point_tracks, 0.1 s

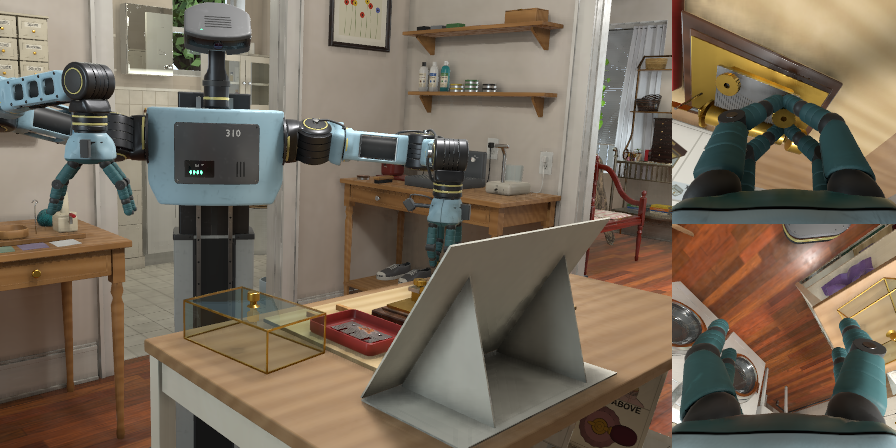R -441 -32 1204, -3 98 18, 99 1 15, 112, tips 19 -66 131, 19 66 131, -19 66 131, -19 -66 131. L 222 77 1381, -3 98 18, 40 -15 91, 0, tips 19 5 131, 19 -7 131, -19 -6 131, -19 6 131. Base. Camera 435, 3 -98 -18
0: (89.5, 138.6, 1.183)
1: (53.4, 204.8, 1.194)
2: (129.3, 205.6, 1.214)
3: (0.019, -0.066, 0.131)
4: (0.019, 0.066, 0.131)
5: (-0.019, 0.066, 0.131)
6: (-0.019, -0.066, 0.131)
10: (445.7, 203.0, 1.360)
11: (443.3, 259.2, 1.390)
12: (440.9, 261.1, 1.372)
13: (0.019, 0.005, 0.131)
14: (0.019, -0.007, 0.131)
15: (-0.019, -0.006, 0.131)
16: (-0.019, 0.006, 0.131)
base: (0.000, 0.000, 0.000)

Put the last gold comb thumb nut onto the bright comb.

0: (89.5, 138.6, 1.183)
1: (53.4, 204.9, 1.194)
2: (129.3, 205.7, 1.214)
10: (445.4, 207.2, 1.362)
11: (443.0, 263.2, 1.392)
12: (440.6, 265.2, 1.374)
13: (0.019, 0.001, 0.130)
14: (0.019, 0.000, 0.128)
15: (-0.019, 0.000, 0.129)
16: (-0.019, 0.000, 0.129)
